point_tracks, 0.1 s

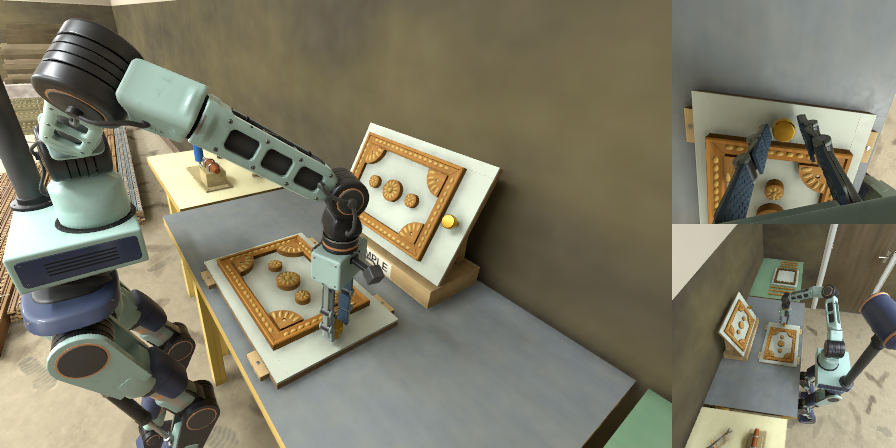R 1 194 701, -4 87 49, -54 40 -74, 42. Base. Camera 558, 4 -87 -49
0: (338.0, 272.5, 0.642)
1: (343.6, 311.8, 0.724)
2: (326.6, 330.8, 0.678)
base: (0.000, 0.000, 0.000)

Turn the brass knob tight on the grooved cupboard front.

0: (337.9, 272.7, 0.642)
1: (343.4, 311.8, 0.725)
2: (326.9, 331.0, 0.678)
